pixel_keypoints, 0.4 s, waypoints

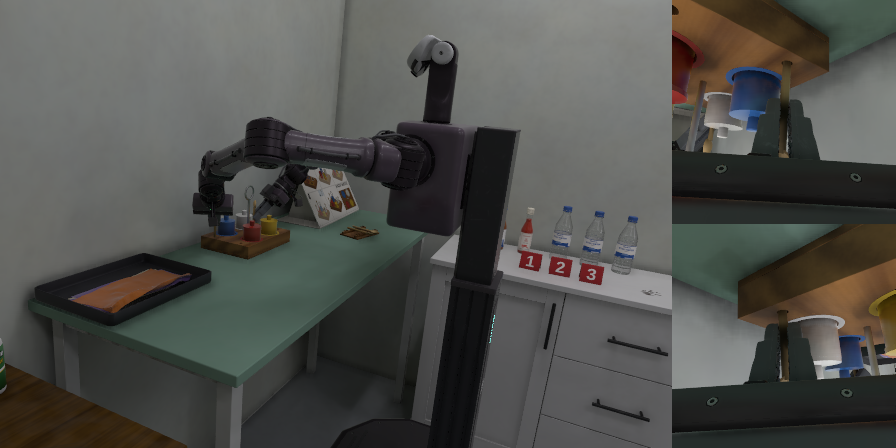R -277 -26 1707, -65 73 -21, 54 26 -80, 7. L -367 -9 1504, -16 50 85, -99 -4 -16, 7. Base. Camera 489, 8 -96 -25

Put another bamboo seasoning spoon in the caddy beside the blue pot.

R443450500419486498420488502 L377467501376498502381498501 B500500500
